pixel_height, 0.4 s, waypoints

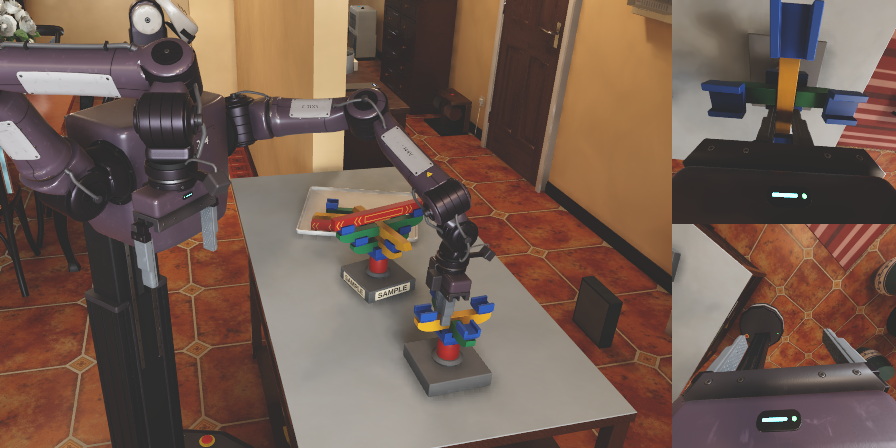R -209 482 806, 1 100 0, -53 1 -85, 110. L 250 823 1161, -5 100 -2, 28 -1 -96, 21. Base. Camera 977, 1 46 89, 100 -2 0

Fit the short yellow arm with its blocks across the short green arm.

R181258496 L441315153500500501479 B500500500
